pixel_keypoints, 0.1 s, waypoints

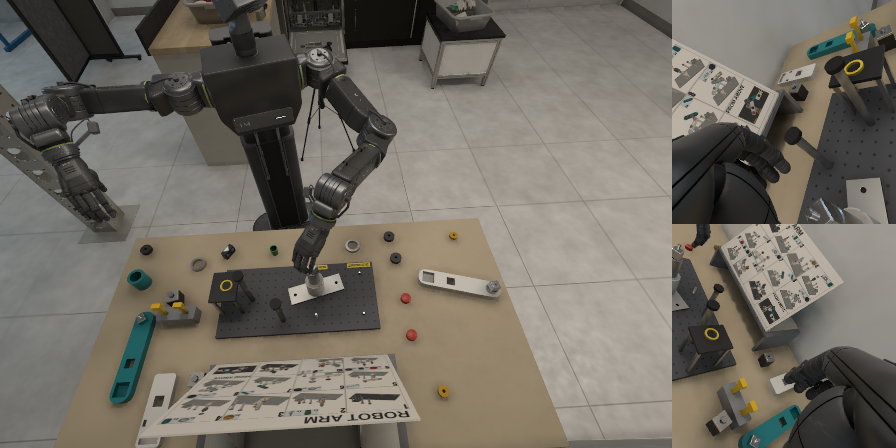R -553 -54 738, 3 58 81, 54 68 -50, 81, tips 13 -10 103, 18 89 104, 3 90 105, -11 90 102, -24 88 86. L -71 86 799, 3 58 81, 62 -65 44, 52, tips 13 -8 105, 18 -72 105, 3 -72 105, -10 -72 102, -23 -73 92. Base. Camera 899, -3 -58 -81

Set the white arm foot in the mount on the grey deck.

R235409501268446500275485500t500500500i500500500m500500500r500500500l500500500 L470522536482546529467570534t500500500i500500500m500500500r500500500l500500500 B500500500
